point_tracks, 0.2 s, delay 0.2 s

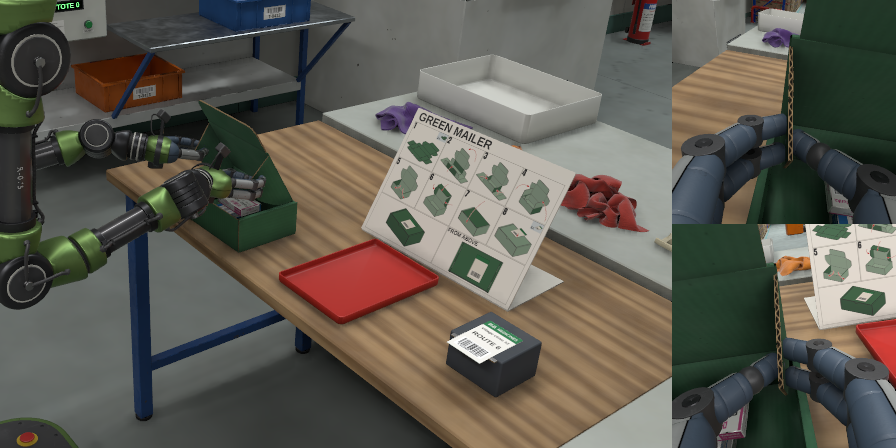R -167 -86 1920, 73 -1 68, 61 43 -66, 0, tips 0 -8 143, 12 5 144, -12 6 143. L -305 -166 2056, 67 -4 74, 71 33 -62, 0, tips 0 10 143, 12 -4 145, -12 -4 143. Base. Camera 1748, 7 -88 -46
0: (208.4, 180.6, 1.839)
1: (253.0, 180.0, 1.927)
2: (258.3, 183.9, 1.914)
3: (0.000, -0.008, 0.143)
4: (0.012, 0.005, 0.144)
5: (-0.012, 0.006, 0.143)
10: (156.1, 148.3, 1.967)
11: (202.2, 150.5, 2.050)
12: (196.7, 148.0, 2.062)
13: (0.000, 0.010, 0.143)
14: (0.012, -0.004, 0.145)
15: (-0.012, -0.004, 0.143)
base: (0.000, 0.000, 0.000)

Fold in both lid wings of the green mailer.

0: (203.8, 207.0, 1.846)
1: (248.0, 197.6, 1.932)
2: (253.7, 201.1, 1.920)
3: (0.000, 0.013, 0.130)
4: (0.012, -0.020, 0.130)
5: (-0.012, -0.007, 0.135)
10: (146.6, 170.3, 1.986)
11: (195.1, 166.0, 2.060)
12: (190.1, 163.0, 2.073)
13: (0.000, -0.013, 0.129)
14: (0.012, 0.021, 0.130)
15: (-0.012, 0.008, 0.136)
